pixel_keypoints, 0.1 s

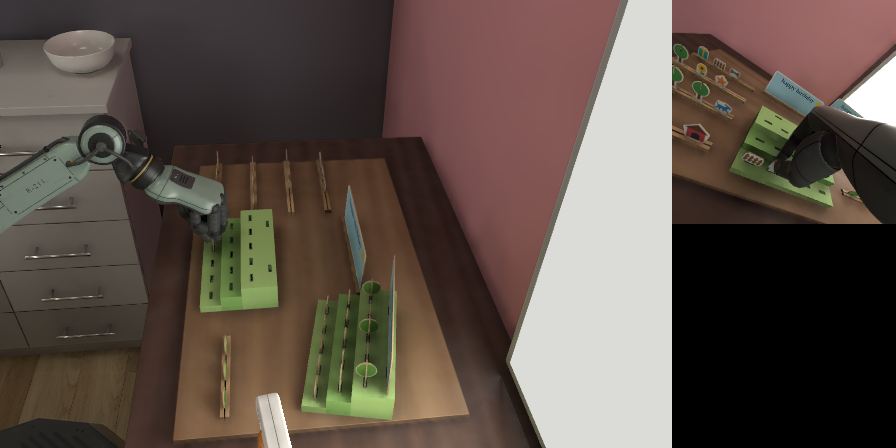R -233 19 1136, 10 76 64, 99 -5 -10, 0, tips 20 48 148, 22 64 150, 8 54 76, -14 52 68. Base. Camera 797, 3 -78 -63

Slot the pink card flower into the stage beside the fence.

R360437500371514500381513500t501510496i502489496m500499501r500500500 B500500500
